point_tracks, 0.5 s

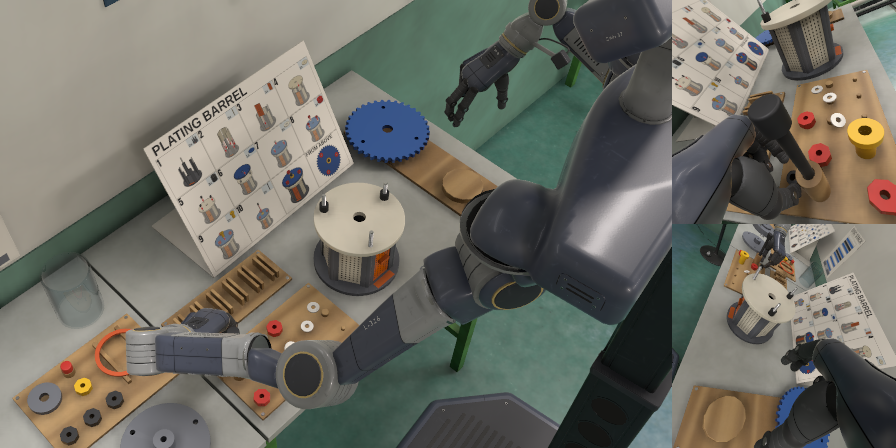R 278 -221 1584, -3 62 79, -91 31 -27, 92, tips 15 -6 125, 24 100 125, 6 100 125, -10 40 66, -22 39 60. L -193 230 1465, 24 59 77, -30 80 -52, 15, tips 15 -26 124, 15 -68 125, 6 -44 74, -10 -40 66, -21 -39 59. Base. Camera 1331, 2 -62 -78
0: (488.4, 62.3, 1.489)
1: (502.0, 102.1, 1.599)
2: (452.5, 117.5, 1.569)
3: (0.015, -0.006, 0.125)
4: (0.024, 0.100, 0.125)
5: (0.006, 0.100, 0.125)
6: (-0.010, 0.040, 0.066)
7: (-0.022, 0.039, 0.060)
10: (204.0, 316.8, 1.373)
11: (224.7, 358.9, 1.456)
12: (231.8, 342.0, 1.475)
13: (0.015, -0.026, 0.124)
14: (0.015, -0.068, 0.125)
15: (0.006, -0.044, 0.074)
16: (-0.010, -0.040, 0.066)
17: (-0.021, -0.039, 0.059)
base: (0.000, 0.000, 0.000)

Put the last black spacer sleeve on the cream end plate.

0: (488.3, 62.2, 1.489)
1: (501.8, 102.2, 1.599)
2: (452.5, 117.4, 1.569)
7: (-0.021, 0.039, 0.059)
10: (205.0, 321.8, 1.388)
11: (226.1, 361.2, 1.473)
12: (231.5, 348.4, 1.487)
13: (0.015, -0.032, 0.124)
14: (0.015, -0.063, 0.125)
15: (0.006, -0.044, 0.073)
16: (-0.010, -0.040, 0.065)
17: (-0.022, -0.039, 0.059)
